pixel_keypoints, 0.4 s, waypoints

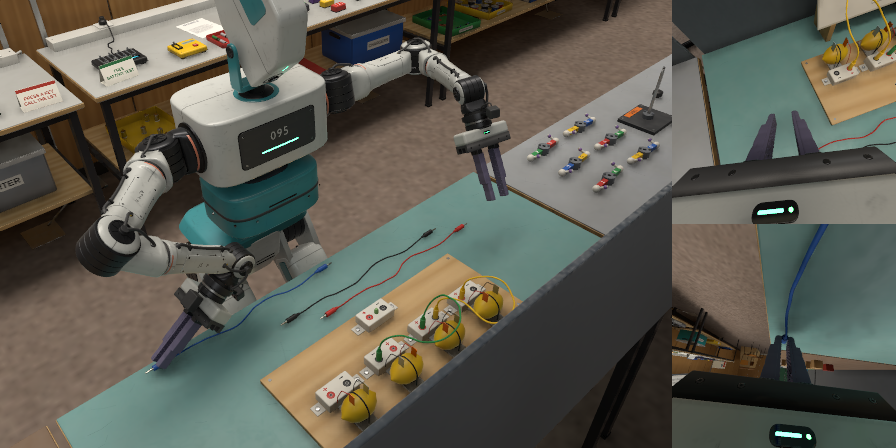R -364 282 1267, -60 80 -4, 66 46 -60, 10. L 394 -75 1487, 29 95 12, -88 31 -35, 30. Base. Camera 1035, -2 -78 -63

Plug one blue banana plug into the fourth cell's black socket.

R377604384350671424353681426 L646383500 B500500500
